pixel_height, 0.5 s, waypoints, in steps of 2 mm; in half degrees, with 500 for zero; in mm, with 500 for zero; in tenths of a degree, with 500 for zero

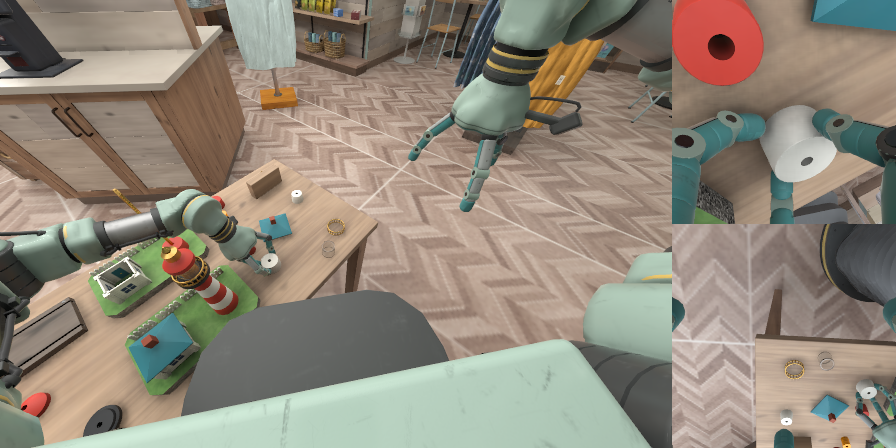R 217 258 324, 0 100 0, -92 0 -39, 142, tips 0 -82 147, 71 41 147, -71 41 147. L -207 578 314, 38 93 -1, 49 -19 85, 43, tips 0 31 147, 21 -12 146, -28 -18 147. Base. Camera 1340, 0 79 62, 100 0 0

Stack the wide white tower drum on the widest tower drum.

R455170541500500500500m500500500 L262259385500500500488t500497499i496502500m504507499 B500500500
